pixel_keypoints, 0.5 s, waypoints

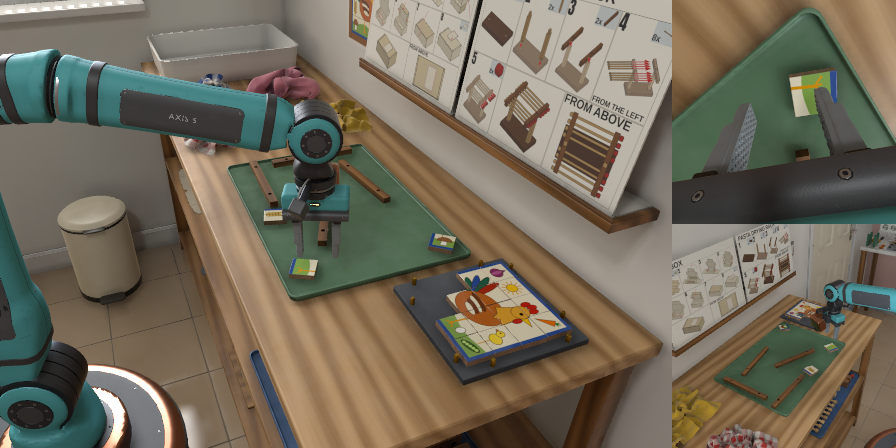R -32 45 987, 1 84 54, -100 -3 5, 52. Camera 646, 0 -84 -55

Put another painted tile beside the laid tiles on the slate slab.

R463456530485543527447539530
